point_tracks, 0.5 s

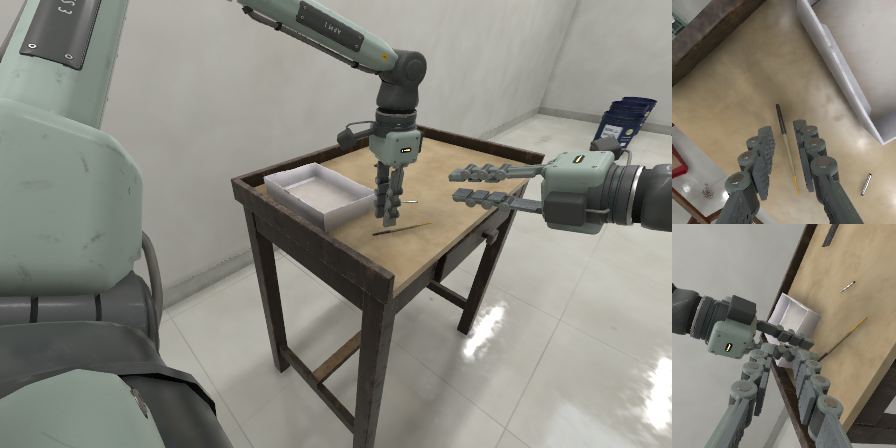R 196 -58 455, -63 -16 76, 34 82 46, 22. L 94 -22 572, 0 83 55, -32 -52 79, 22. Camera 347, 0 -83 -55
0: (560.6, 190.5, 0.364)
1: (463.0, 171.9, 0.445)
2: (467.1, 196.6, 0.464)
10: (391.0, 150.2, 0.506)
11: (379.8, 206.0, 0.589)
12: (389.9, 217.0, 0.555)

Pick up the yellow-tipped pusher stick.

0: (560.5, 190.4, 0.364)
1: (462.9, 171.9, 0.445)
2: (467.1, 196.6, 0.464)
10: (390.5, 157.1, 0.510)
11: (380.2, 212.4, 0.591)
12: (388.6, 221.7, 0.562)
